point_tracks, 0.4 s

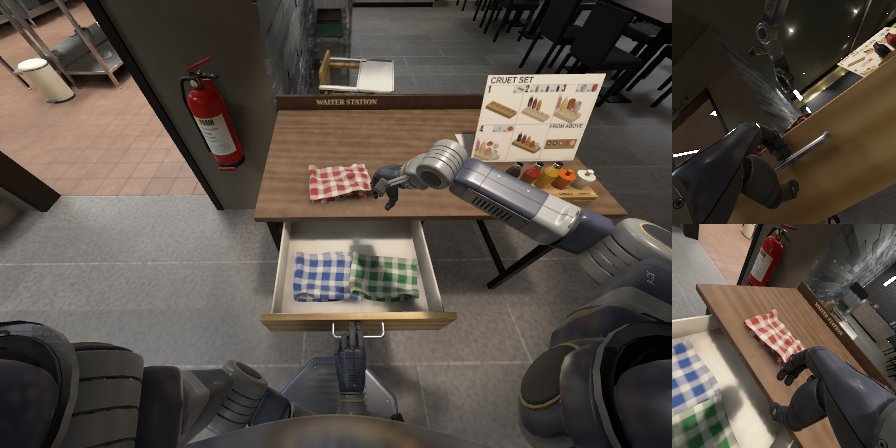R 129 -66 660, 0 58 82, -42 -74 53, 32, tips 15 23 124, 24 70 125, 6 71 125, -10 40 66, -21 39 60. L 52 308 675, 0 -36 93, 1 93 36, 35, tips 15 -22 124, 24 -72 125, 6 -72 125, -10 -40 66, -21 -39 59. Base. Head 0 54. Camera 1452, 0 -58 -81
0: (390.2, 164.9, 0.563)
1: (387.1, 205.6, 0.647)
2: (377.2, 192.4, 0.674)
3: (0.015, 0.023, 0.124)
4: (0.024, 0.070, 0.125)
5: (0.006, 0.071, 0.125)
6: (-0.010, 0.040, 0.066)
7: (-0.021, 0.039, 0.060)
10: (357.3, 373.7, 0.563)
11: (353.5, 340.6, 0.685)
12: (353.8, 325.4, 0.665)
13: (0.015, -0.022, 0.124)
14: (0.024, -0.072, 0.125)
15: (0.006, -0.072, 0.125)
16: (-0.010, -0.040, 0.066)
17: (-0.021, -0.039, 0.059)
base: (0.000, 0.000, 0.000)
head: (0.000, 0.949)

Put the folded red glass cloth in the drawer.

0: (389.5, 164.3, 0.565)
1: (388.5, 207.6, 0.644)
2: (374.8, 189.4, 0.682)
3: (0.015, 0.012, 0.124)
4: (0.024, 0.081, 0.125)
5: (0.006, 0.082, 0.125)
6: (-0.010, 0.041, 0.066)
10: (357.4, 382.6, 0.547)
11: (353.3, 348.0, 0.670)
12: (354.1, 330.1, 0.646)
13: (0.015, -0.017, 0.124)
14: (0.024, -0.077, 0.125)
15: (0.006, -0.077, 0.125)
17: (-0.021, -0.039, 0.060)
